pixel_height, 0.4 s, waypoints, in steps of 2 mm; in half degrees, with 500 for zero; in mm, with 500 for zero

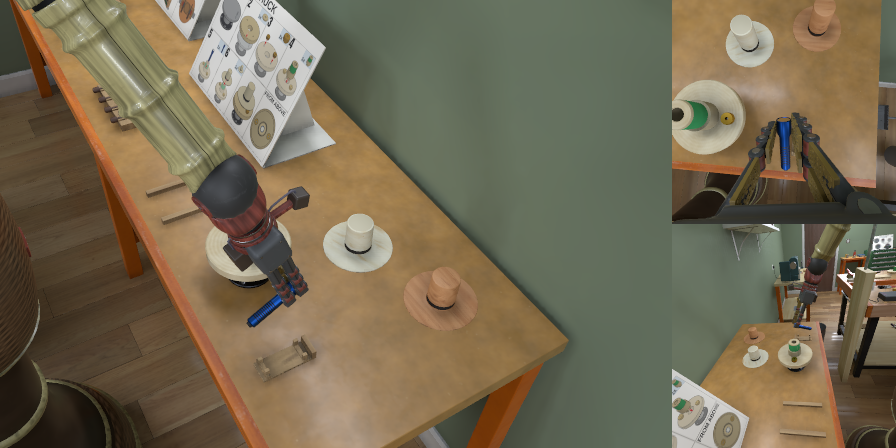R -35 809 652, 27 94 20, 62 -1 -78, 23. Camera 1790, 4 71 70, 100 -5 0

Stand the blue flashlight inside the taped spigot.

R270239520537493457491
